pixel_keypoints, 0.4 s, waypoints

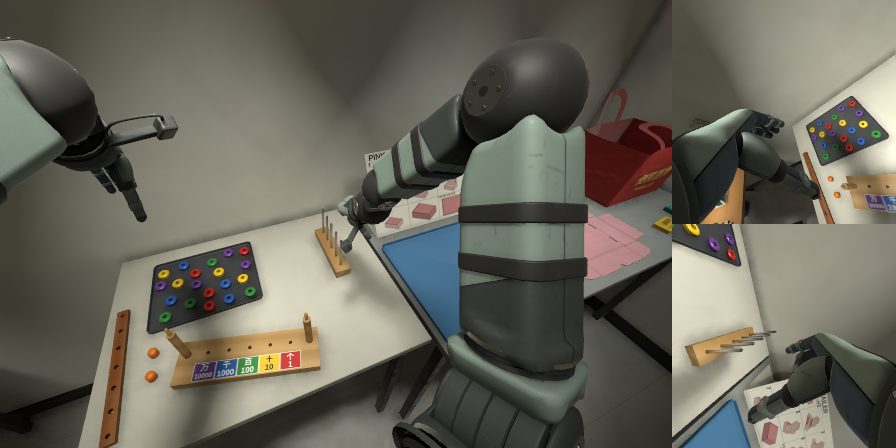R 49 0 706, 28 47 84, -61 -58 53, 61, tips 13 -11 103, 13 89 104, 5 37 63, -8 34 56. L -307 -38 414, 0 74 67, 62 52 -58, 81, tips 13 10 103, 18 -89 104, 3 -89 105, -11 -90 102. Base. Head -38 42. Camera 711, 0 -74 -67

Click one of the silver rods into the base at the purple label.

R502462493525510501506484493t500500500i500500500m500500500r500500500 L250343500305486500292439500 B500500500
